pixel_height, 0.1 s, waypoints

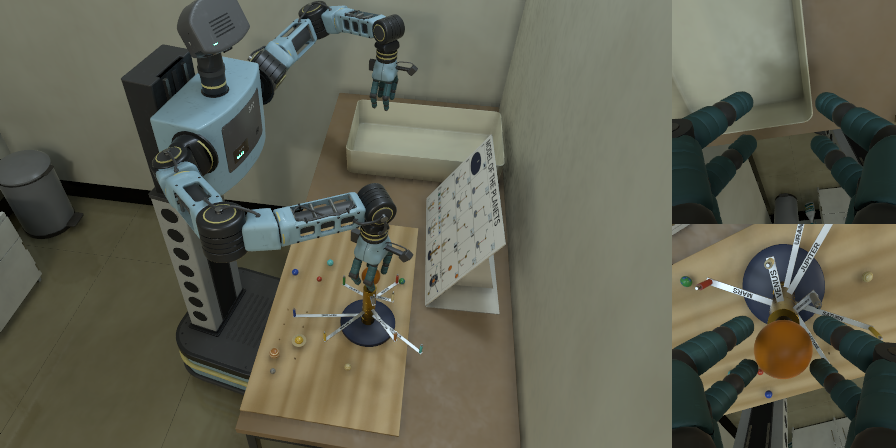R 78 974 798, 0 100 0, -52 0 -86, 42, tips 18 -29 131, 19 29 131, -19 29 131, -19 -29 131. L 140 903 1416, 0 100 0, -34 0 -94, 43, tips 19 30 131, 19 -29 131, -19 -29 131, -19 29 131. Base. Camera 1175, 0 71 70, 100 0 0

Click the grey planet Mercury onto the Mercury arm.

R370274201500500500499t500500500i500500500m500501500r500500500 L382099272500500500501t500500500i500500501m500500501r500500501 B500501500
